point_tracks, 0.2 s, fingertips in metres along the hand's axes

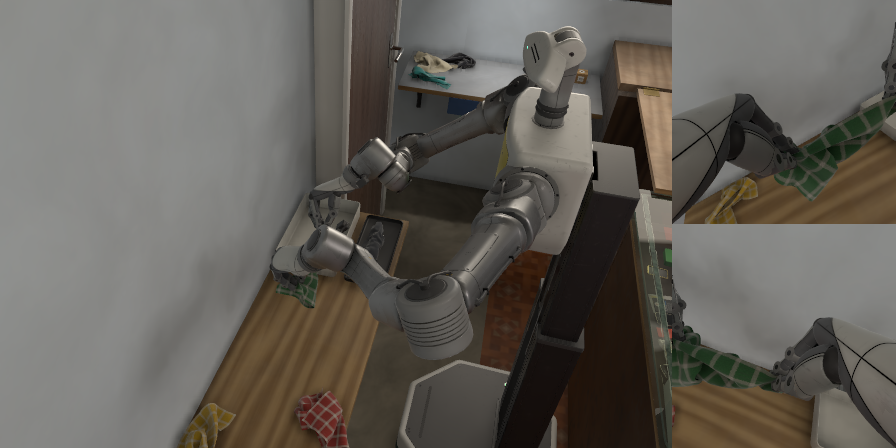R -37 11 1538, -11 93 34, -96 -20 21, 0, tips 17 43 135, 28 51 135, 7 50 135, -12 51 131. L -92 125 1408, 9 57 82, 93 25 -27, 0, tips 17 -42 135, 26 -54 136, 6 -54 136, -12 -52 131. Base. Camera 1371, 1 -75 -66
0: (325.8, 182.5, 1.497)
1: (324.4, 228.1, 1.536)
2: (317.0, 226.5, 1.540)
3 thumb: (0.017, 0.043, 0.135)
4 index: (0.028, 0.051, 0.135)
5 middle: (0.007, 0.050, 0.135)
6 ring: (-0.012, 0.051, 0.131)
10: (288.2, 248.7, 1.310)
11: (299.8, 277.4, 1.406)
12: (292.0, 275.0, 1.411)
13 thumb: (0.017, -0.042, 0.135)
14 index: (0.026, -0.054, 0.136)
15 middle: (0.006, -0.054, 0.136)
16 ring: (-0.012, -0.052, 0.131)
base: (0.000, 0.000, 0.000)

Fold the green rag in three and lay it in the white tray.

0: (325.9, 182.4, 1.497)
1: (324.5, 228.0, 1.536)
2: (317.0, 226.4, 1.540)
3 thumb: (0.021, 0.073, 0.123)
4 index: (0.021, 0.038, 0.129)
5 middle: (0.006, 0.043, 0.132)
10: (287.7, 249.1, 1.308)
11: (299.4, 277.6, 1.404)
12: (291.6, 275.2, 1.409)
13 thumb: (0.018, -0.054, 0.129)
14 index: (0.024, -0.053, 0.134)
15 middle: (0.006, -0.056, 0.134)
16 ring: (-0.012, -0.058, 0.132)
